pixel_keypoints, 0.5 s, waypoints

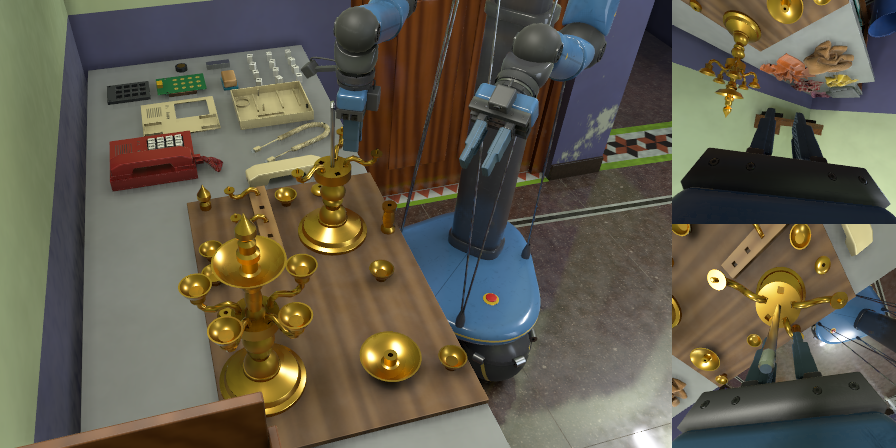R 32 -161 1239, -2 74 67, 20 -65 73, 26. L 218 -96 999, -48 85 -21, 83 37 -42, 26. Base. Camera 955, 0 -75 -66

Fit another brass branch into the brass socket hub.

R505281465492373472514358466 L672314500 B500500500
